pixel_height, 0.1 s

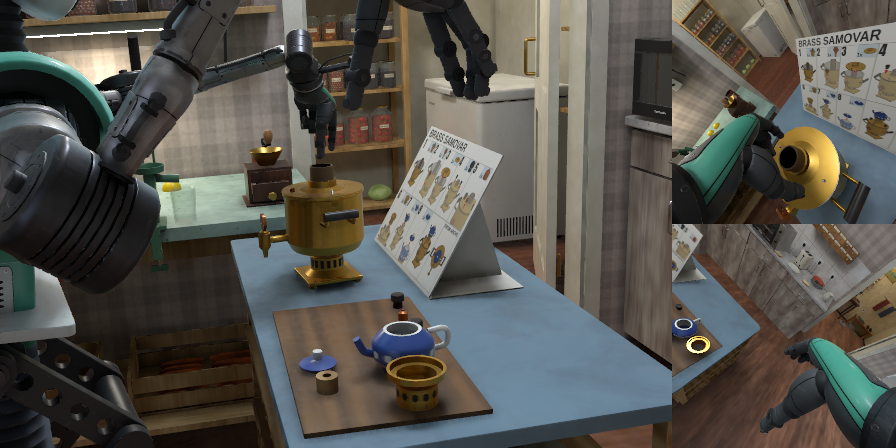R 65 78 752, 0 100 0, 91 -1 42, 96, tips 15 -12 123, 21 106 124, 4 106 125, -13 107 122, -28 104 102. L -34 268 1580, 0 100 0, -21 0 -98, 54, tips 15 1 124, 15 -92 126, 6 -43 74, -10 -41 66, -21 -40 59. Base. Camera 546, -1 26 97, 100 5 0

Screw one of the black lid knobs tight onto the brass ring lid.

R410090467 L334153270500518500486t500487500i500508499m500500500l500500500 B500500500
